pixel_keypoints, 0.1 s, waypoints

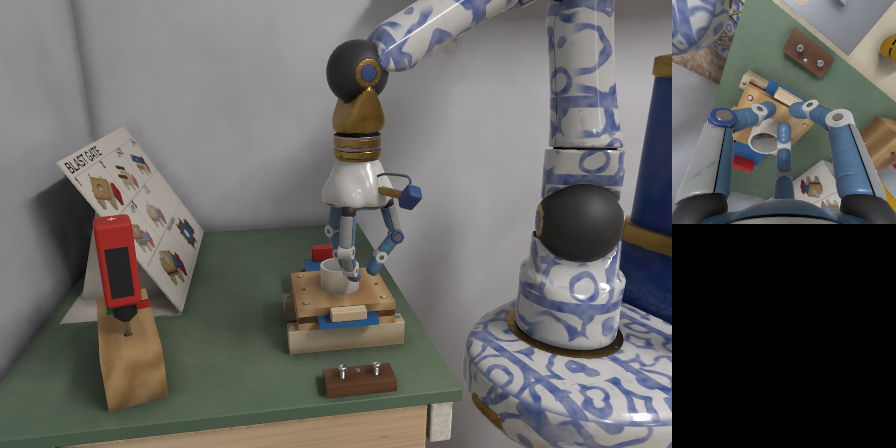R 30 58 688, 2 95 31, -98 7 -17, 19, tips 0 -19 145, 14 8 145, -16 9 145. Base. Camera 1248, -1 -95 -31

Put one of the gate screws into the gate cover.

R530466463542597462517601464t500504499i495497498m505497498 B500500500
